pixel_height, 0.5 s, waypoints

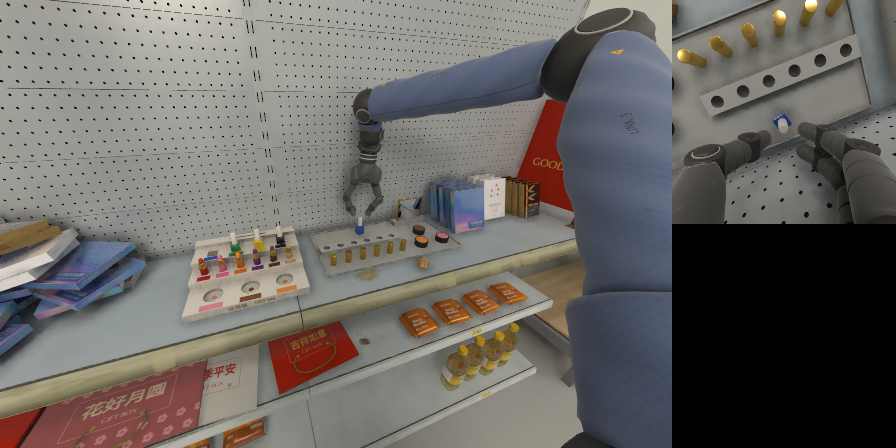R 92 349 761, -8 100 -2, -99 -7 11, 32, tips 0 -28 177, 15 27 178, -15 27 178. Base. Head -18 28. Camera 451, 0 47 88, 100 0 0

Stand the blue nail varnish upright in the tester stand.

R360216072500500500484t500509500i500491500m500493500 B500500500
